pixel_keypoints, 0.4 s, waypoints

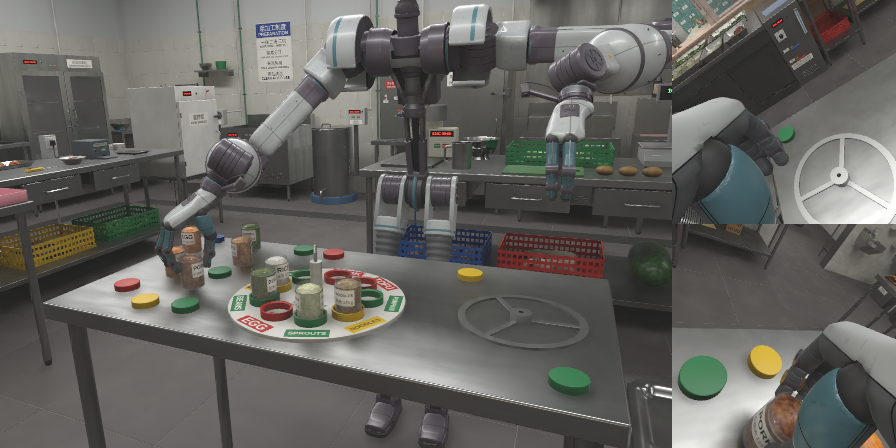R -336 88 1185, 3 97 25, -93 12 -35, 45, tips 21 22 153, 30 88 155, 6 87 154. L 435 -74 1014, 2 97 25, 37 -24 90, 75, tips 21 -10 153, 30 -106 155, 6 -106 155. Base. Camera 445, -3 -97 -25

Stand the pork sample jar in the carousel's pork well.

R374446488388521489367527489t503536491i499476493m500487496 L723350501718436503719449498t499500500i500499500m500500500 B500500500
